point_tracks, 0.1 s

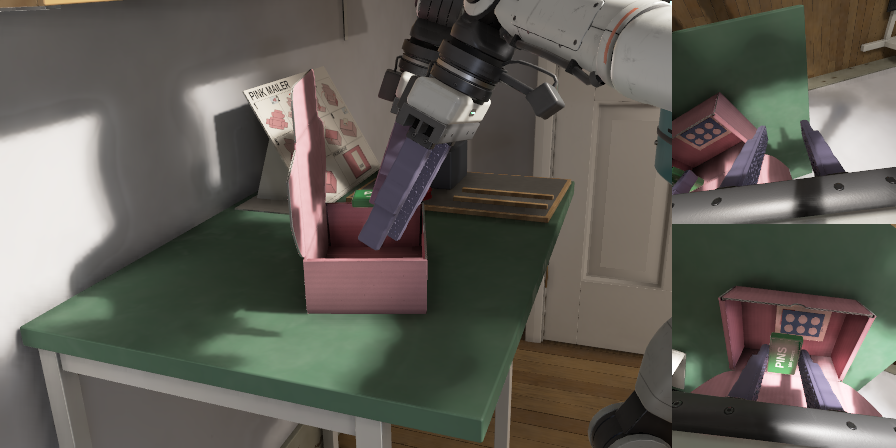R 63 -45 956, -28 89 35, -13 33 -94, 44. L 51 6 742, -42 84 33, -42 15 -90, 50. Camera 1200, -5 -94 -33
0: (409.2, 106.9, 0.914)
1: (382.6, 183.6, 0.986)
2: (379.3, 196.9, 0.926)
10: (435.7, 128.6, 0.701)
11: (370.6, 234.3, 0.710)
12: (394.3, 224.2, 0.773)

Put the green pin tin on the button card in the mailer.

0: (411.0, 135.3, 0.896)
1: (382.7, 212.9, 0.962)
2: (380.8, 225.7, 0.911)
10: (435.6, 128.7, 0.701)
11: (370.5, 234.5, 0.710)
12: (394.3, 224.3, 0.773)
